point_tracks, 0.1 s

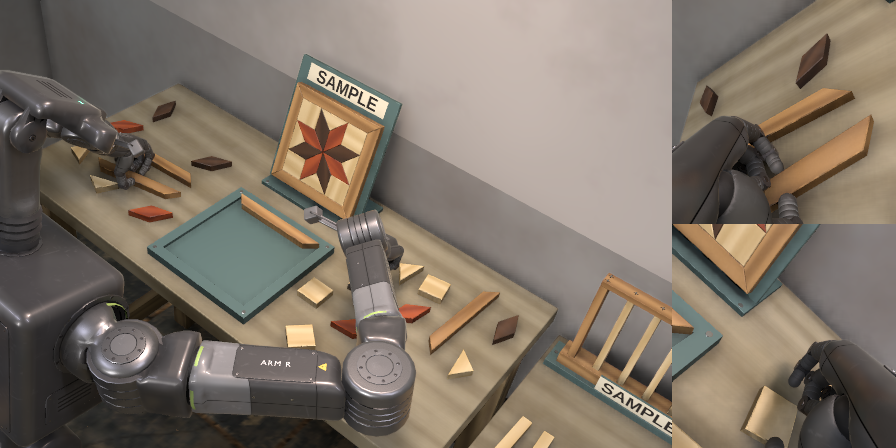R 54 95 1459, -13 72 68, 49 -55 68, 33, tips 15 14 109, 16 80 111, 6 44 74, -10 40 66, -21 39 59. L -418 -90 1631, -7 75 66, -44 57 -69, 10, tips 17 -29 106, 17 -66 108, 6 -43 74, -10 -40 66, -21 -39 59. Base. Camera 1074, 10 -74 -67
0: (374.5, 227.8, 1.378)
1: (357.2, 282.2, 1.441)
2: (370.2, 265.4, 1.477)
3: (0.015, 0.014, 0.109)
4: (0.016, 0.080, 0.111)
5: (0.006, 0.044, 0.074)
6: (-0.010, 0.040, 0.066)
7: (-0.021, 0.039, 0.059)
10: (129.3, 132.6, 1.552)
11: (131.0, 183.7, 1.620)
12: (140.0, 176.1, 1.641)
13: (0.017, -0.029, 0.106)
14: (0.017, -0.066, 0.108)
15: (0.006, -0.043, 0.074)
16: (-0.010, -0.040, 0.066)
17: (-0.021, -0.039, 0.059)
base: (0.000, 0.000, 0.000)

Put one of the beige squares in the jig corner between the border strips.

0: (374.4, 227.8, 1.378)
1: (357.0, 282.2, 1.441)
2: (370.1, 265.4, 1.477)
5: (0.006, 0.043, 0.074)
6: (-0.010, 0.041, 0.066)
7: (-0.021, 0.038, 0.059)
10: (129.3, 132.6, 1.552)
11: (131.2, 183.5, 1.621)
12: (139.8, 176.2, 1.641)
13: (0.017, -0.028, 0.105)
14: (0.018, -0.060, 0.106)
15: (0.006, -0.044, 0.073)
16: (-0.010, -0.040, 0.065)
